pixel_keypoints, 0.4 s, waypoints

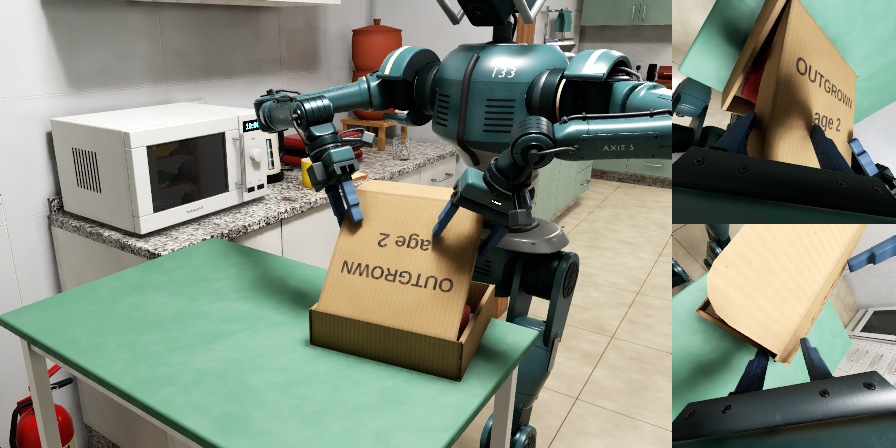R 26 -9 1056, 32 94 -11, 37 -23 -90, 45. L 210 25 971, -36 69 64, -92 -36 -13, 76. Base. Camera 528, 0 -95 -32

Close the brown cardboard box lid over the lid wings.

R495410519509505509522491516 L664454515601513515648545512 B500500500
